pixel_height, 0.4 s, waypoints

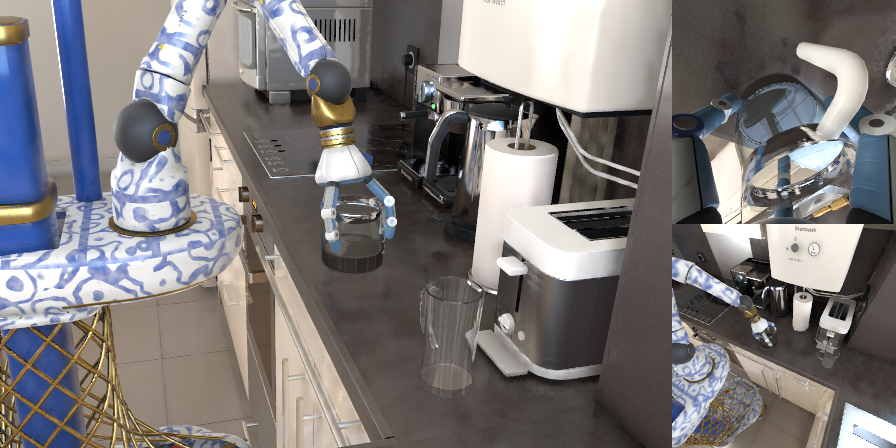R 38 447 1048, 18 95 -27, 51 -32 -80, 101, tips 0 -62 147, 49 29 146, -50 29 146. Camera 495, 1 38 93, 100 -2 0

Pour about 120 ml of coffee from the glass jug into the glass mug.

R352235048500500500482t500532497i456474487m544474487
